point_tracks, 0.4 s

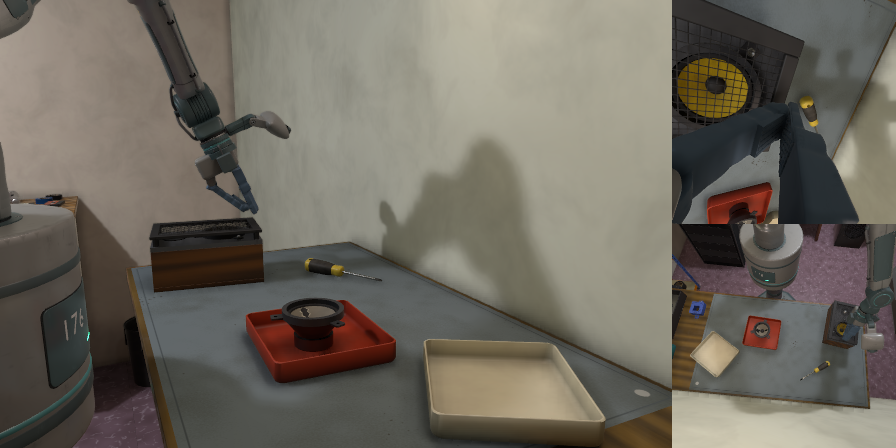R -191 -33 1176, 41 87 28, 87 -46 17, 0. Base. Camera 1140, -2 -98 -19
0: (224.0, 159.4, 1.143)
1: (245.1, 210.3, 1.175)
2: (253.2, 206.2, 1.178)
base: (0.000, 0.000, 0.000)

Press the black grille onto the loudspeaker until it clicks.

0: (216.9, 140.2, 1.099)
1: (230.5, 197.9, 1.127)
2: (255.7, 185.2, 1.138)
